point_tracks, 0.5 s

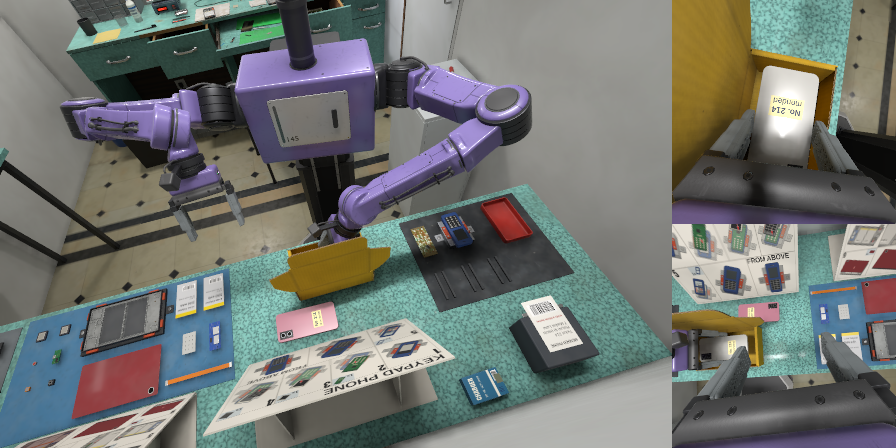R -257 5 656, 24 87 43, -94 32 -11, 94. L -23 87 831, -37 62 69, -25 -78 57, 75. Base. Camera 821, -10 -56 -82
0: (190.6, 173.0, 0.604)
1: (241.4, 217.0, 0.662)
2: (189.3, 234.0, 0.649)
10: (343.3, 227.9, 0.748)
11: (322.5, 240.6, 0.858)
12: (330.6, 270.0, 0.804)
base: (0.000, 0.000, 0.000)

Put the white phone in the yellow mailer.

0: (190.7, 172.8, 0.604)
1: (241.5, 216.9, 0.662)
2: (189.4, 233.8, 0.649)
10: (345.2, 241.9, 0.806)
11: (325.9, 253.5, 0.913)
12: (332.8, 278.7, 0.864)
